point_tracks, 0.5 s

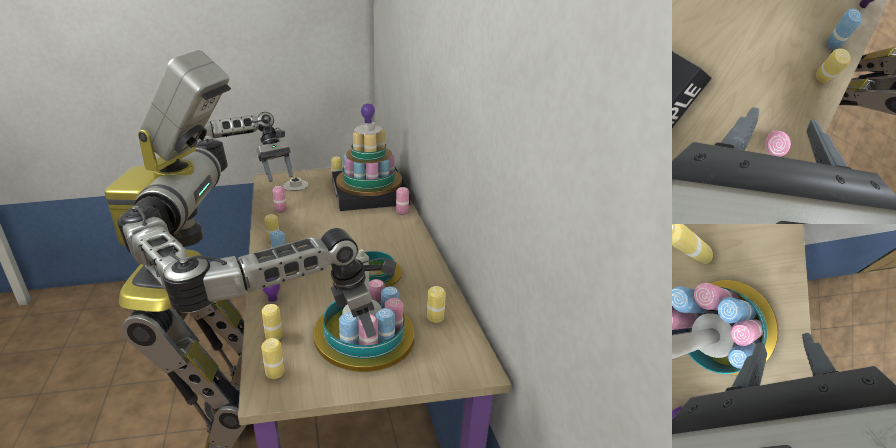R 66 214 1125, 29 81 51, 22 47 -86, 51. L -202 -176 1890, 28 96 -6, -90 24 -36, 68. Base. Camera 1707, -5 -87 -48
0: (350.1, 279.9, 1.063)
1: (361.0, 311.4, 1.155)
2: (369.8, 331.9, 1.095)
10: (270.6, 143.7, 1.897)
11: (268.2, 177.5, 1.874)
12: (290.9, 172.4, 1.905)
base: (0.000, 0.000, 0.000)

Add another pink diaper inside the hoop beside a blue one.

10: (269.5, 147.1, 1.947)
11: (264.8, 179.1, 1.915)
12: (287.9, 175.2, 1.938)
